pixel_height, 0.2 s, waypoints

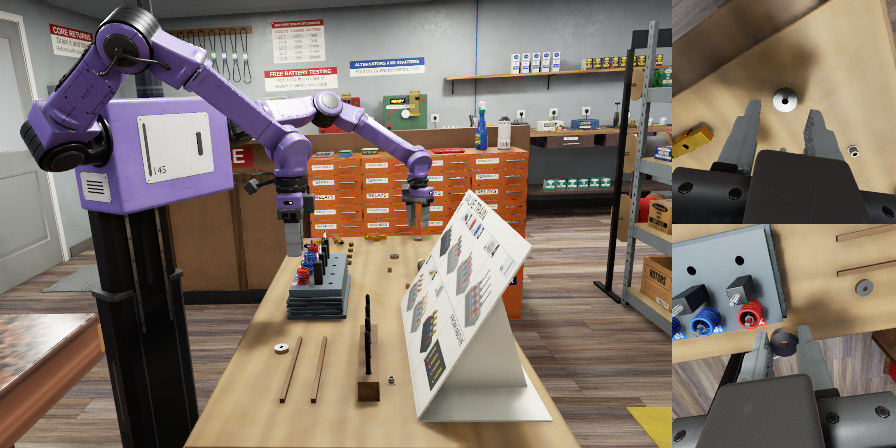R -100 297 981, 0 100 0, -7 0 -100, 26. L 251 406 1557, 0 100 0, 72 0 -69, 43. Base. Camera 474, -1 25 97, 100 5 0

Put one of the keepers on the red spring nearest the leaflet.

R300242178501501500490 L417223069500500500500 B500500500
